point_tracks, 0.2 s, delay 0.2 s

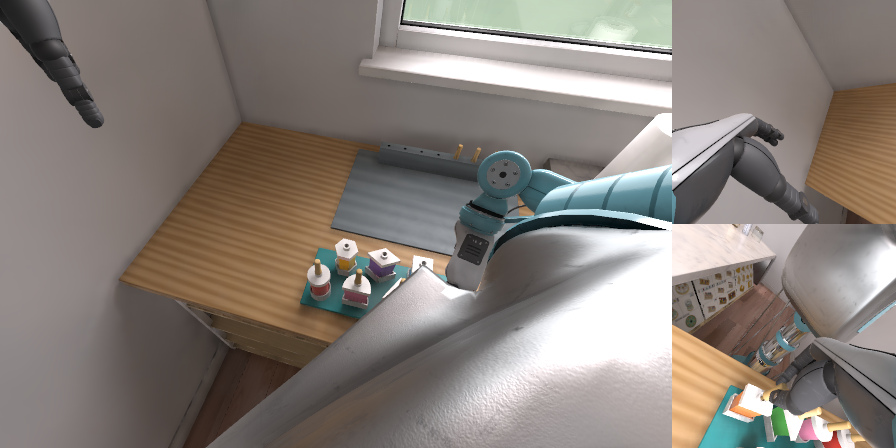R 208 123 531, -1 60 80, -49 70 -53, 0, tips 15 36 124, 16 58 125, 7 45 63. L -266 -138 299, 0 59 81, 64 62 -45, 96, tips 15 12 123, 21 -106 124, 4 -106 125. Base. Head -40 54. Camera 659, 0 -59 -81
0: (476.3, 257.4, 0.434)
1: (451.5, 286.3, 0.536)
2: (448.3, 295.4, 0.525)
3: (0.015, 0.036, 0.124)
4: (0.016, 0.058, 0.125)
5: (0.007, 0.045, 0.063)
10: (-51.3, -80.7, 0.202)
11: (89.1, 113.0, 0.272)
12: (61.6, 65.8, 0.325)
13: (0.015, 0.012, 0.123)
14: (0.021, -0.106, 0.124)
15: (0.004, -0.106, 0.125)
base: (0.000, 0.000, 0.000)
head: (-0.696, 0.941)

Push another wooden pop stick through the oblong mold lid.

0: (473.4, 261.4, 0.444)
1: (449.5, 288.9, 0.546)
2: (446.3, 297.8, 0.535)
3: (0.016, 0.037, 0.124)
4: (0.016, 0.057, 0.124)
5: (0.007, 0.044, 0.064)
head: (-0.694, 0.939)
